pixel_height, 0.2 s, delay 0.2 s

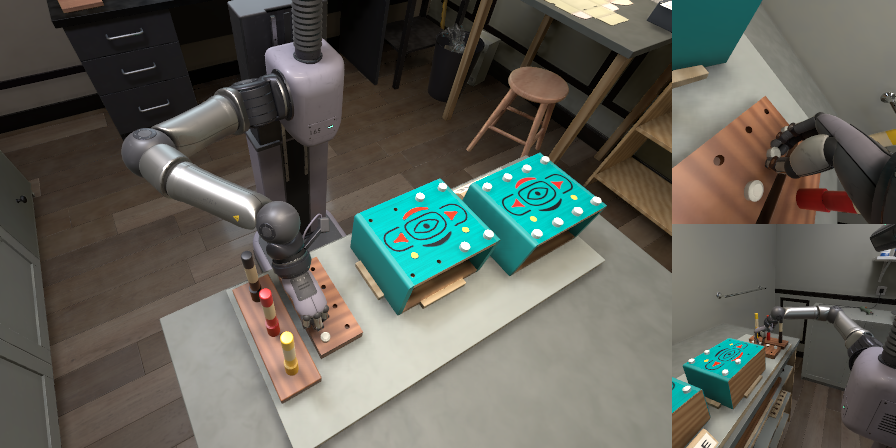R -13 647 273, 0 100 0, 50 0 -87, 11, tips 12 26 106, 21 50 106, 6 50 106, -8 34 56. Base. Camera 708, 4 80 60, 100 -4 0

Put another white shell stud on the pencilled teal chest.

R313308084500500500489t501511497i499495498m499495497r500500497 B500500500
